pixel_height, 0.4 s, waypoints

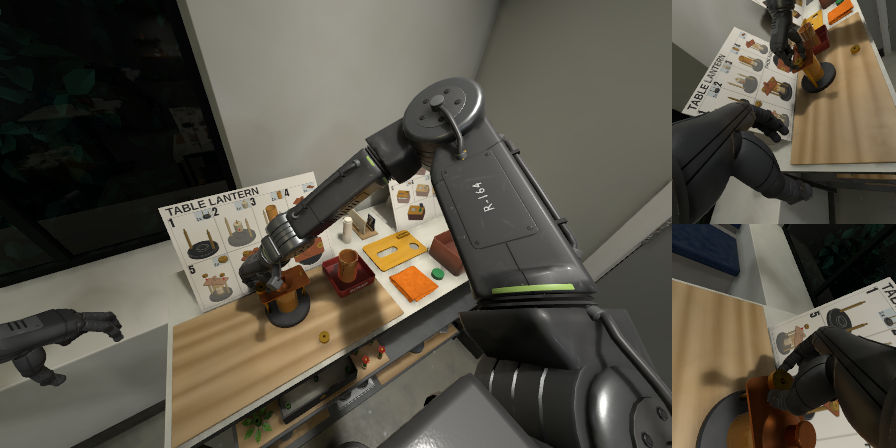R -175 455 309, 2 100 -1, -98 2 21, 11, tips 11 23 104, 13 56 105, 6 37 53, -8 35 48, -18 34 44. L -391 387 139, 1 100 0, -49 0 -87, 60, tips 13 -3 105, 20 -76 105, 5 -76 105, -9 -34 55, -18 -33 50. Base. Camera 592, 0 64 77, 100 0 0

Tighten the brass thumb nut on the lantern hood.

R260286138502612501489t503511497i502486496m500500500r500500500l500500500 L087354206500500500501t500500500i500500500m500500499r500500499l500500500 B500500500
